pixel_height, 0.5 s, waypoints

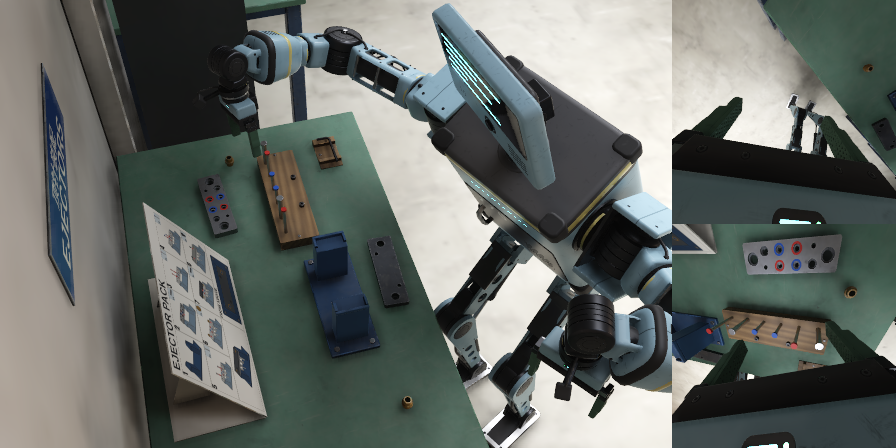R -237 1334 1360, 11 97 -20, -50 23 83, 110. L 373 1231 643, 1 100 0, -74 0 67, 110. Base. Camera 1510, -1 77 64, 100 1 0

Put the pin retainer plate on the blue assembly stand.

R232154169513490507500 L563388277500500500500 B500500500
